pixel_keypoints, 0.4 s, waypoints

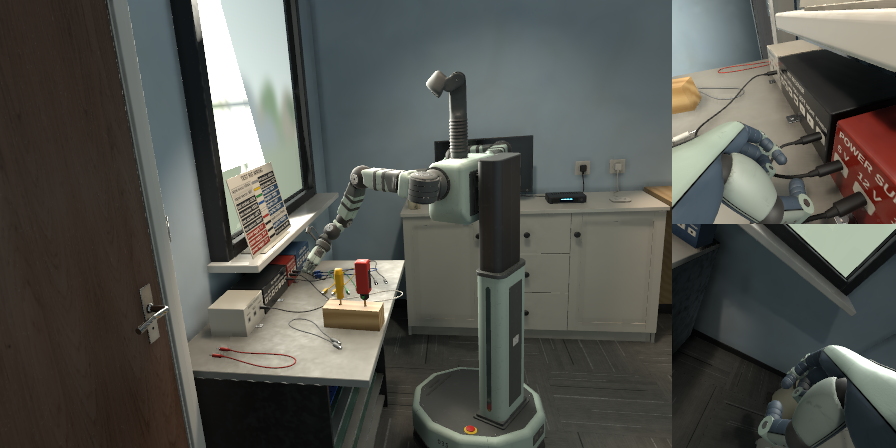R 433 -106 2441, -1 99 11, -83 -7 55, 9, tips 15 24 90, 14 55 92, 5 37 62, -8 34 56. L -136 190 2007, -56 76 33, 10 -33 94, 12, tips 16 -21 91, 14 -55 91, 5 -37 62, -8 -34 56. Base. Camera 739, -8 -96 -25

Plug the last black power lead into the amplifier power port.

R586430500588467500583466500t500500500i500500500m500500500r500500500 L496521487479552484479555490t498497499i500500500m500500500r500500500 B500500500
